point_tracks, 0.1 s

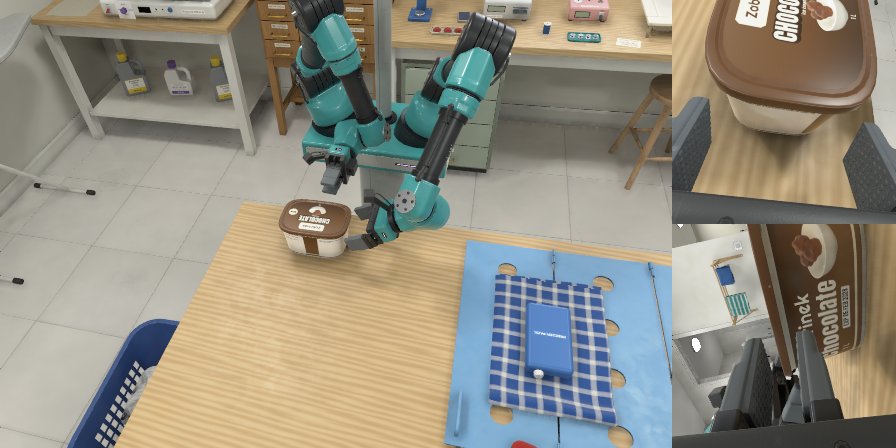R -16 -99 1395, -32 78 -53, 12 59 80, 20. L 52 10 1305, -82 22 54, 25 -70 67, 94. Camera 1015, -7 -70 -71
0: (343.2, 151.9, 1.459)
1: (327.7, 179.7, 1.379)
2: (329.6, 189.7, 1.411)
10: (399.7, 216.3, 1.240)
11: (361.4, 211.2, 1.343)
12: (350.9, 244.4, 1.267)

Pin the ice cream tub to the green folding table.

0: (343.7, 152.2, 1.458)
1: (328.2, 180.0, 1.378)
2: (330.2, 190.0, 1.410)
10: (399.7, 217.5, 1.243)
11: (361.5, 212.3, 1.345)
12: (350.9, 245.5, 1.270)
